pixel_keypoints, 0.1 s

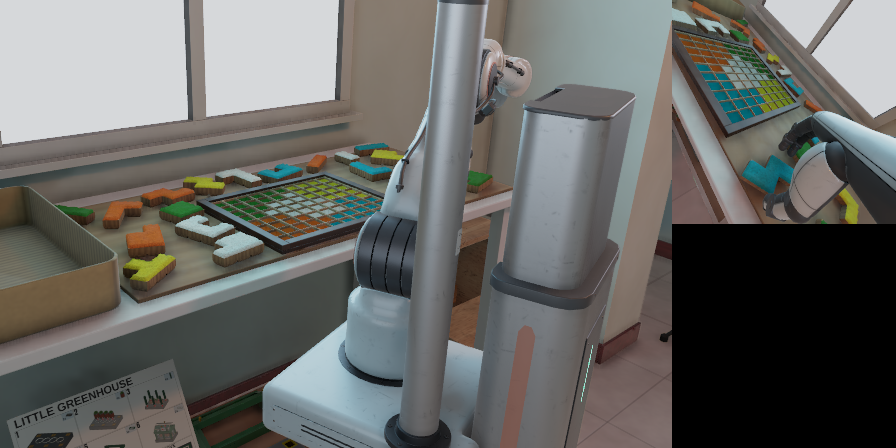R 251 -113 1678, -3 93 38, -92 -18 35, 81, tips 21 15 177, 34 118 178, 9 118 178, -14 57 94, -31 56 84. Base. Camera 570, 4 -93 -37

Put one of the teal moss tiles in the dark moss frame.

R604367503618442504582434502t500505500i500495500m500495500r500501500l501499500 B500500500
